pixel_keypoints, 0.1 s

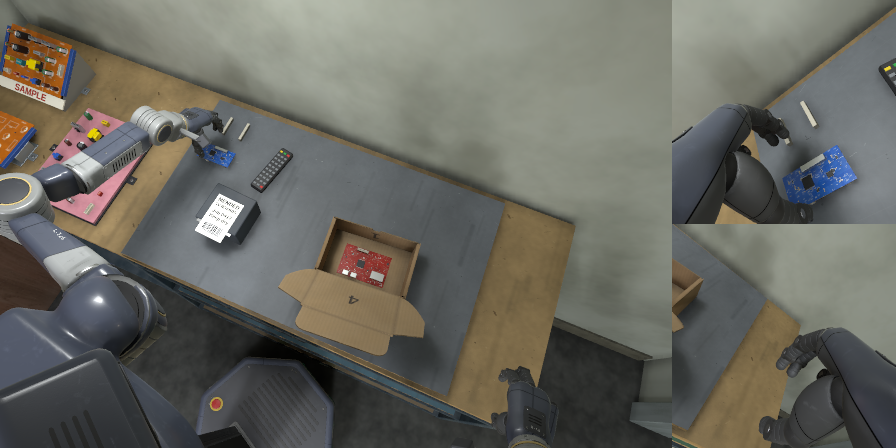R 294 309 756, 5 26 96, 39 -89 22, 52, tips 15 13 125, 24 80 125, 7 80 125, -10 41 66, -22 39 60. L -343 -226 1160, 0 38 93, -39 85 -35, 74, tips 15 -2 125, 24 -91 126, 7 -91 125, -10 -40 66, -21 -39 60. Base. Camera 1949, 0 -38 -93

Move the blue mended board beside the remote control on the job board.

R690775500658787501671731499t500500500i500500500m500500500r500500500l500500500 L362338510366399508384355510t500500500i500500500m500500500r500500500l501500500 B500500500
